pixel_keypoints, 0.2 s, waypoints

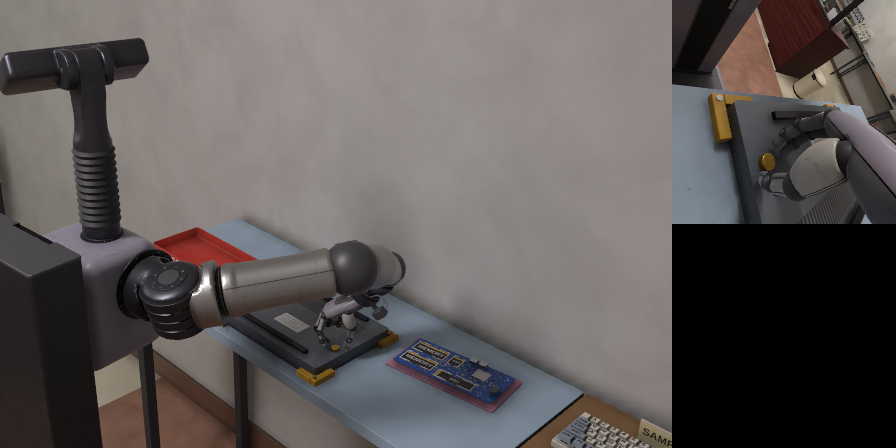R 0 242 1699, -3 90 43, -98 -10 15, 28, tips 13 19 105, 20 59 105, 5 59 105, -8 34 56. Base. Camera 991, 3 -90 -43

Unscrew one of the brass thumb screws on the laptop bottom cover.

R500603502512681501487677502t500500500i500500500m500500500r500500500 B500500500
